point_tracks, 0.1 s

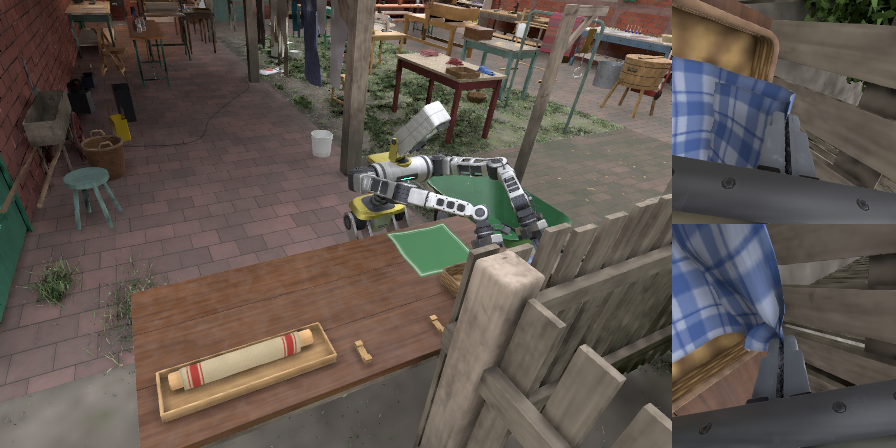R 558 165 1439, 17 97 -16, 35 -21 -91, 3. L 780 112 1534, 37 93 -8, 35 -22 -91, 2. Base. Camera 1079, 5 -83 -55
0: (484.6, 236.4, 1.458)
1: (490.2, 269.8, 1.449)
2: (494.7, 269.1, 1.429)
10: (528.5, 223.3, 1.544)
11: (543.7, 252.3, 1.524)
12: (539.0, 253.2, 1.545)
base: (0.000, 0.000, 0.000)

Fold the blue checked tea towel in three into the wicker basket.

0: (483.2, 241.2, 1.468)
1: (488.5, 274.3, 1.462)
2: (492.5, 273.9, 1.443)
10: (526.9, 227.9, 1.555)
11: (541.2, 257.0, 1.539)
12: (536.8, 257.5, 1.558)
